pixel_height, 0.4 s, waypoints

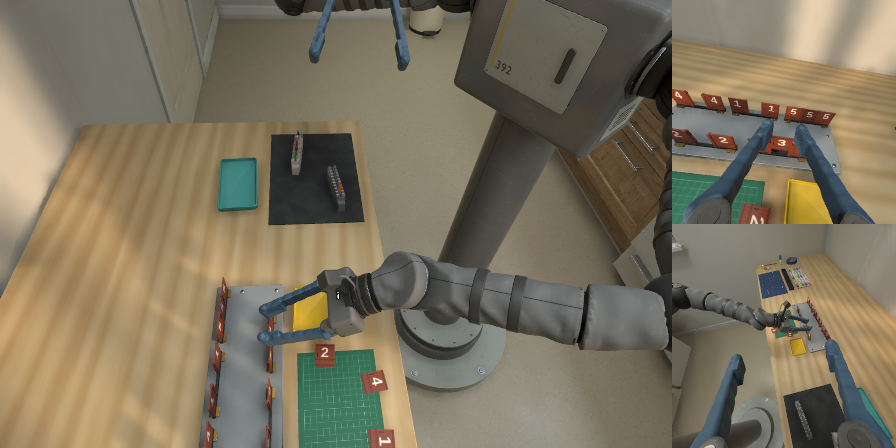R 50 343 623, -5 62 -78, -100 -3 4, 124. L -86 661 325, -88 47 -6, -7 1 100, 34. Camera 749, 3 77 64, 100 -4 0

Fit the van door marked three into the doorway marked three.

R358056405 L269325082500499500512
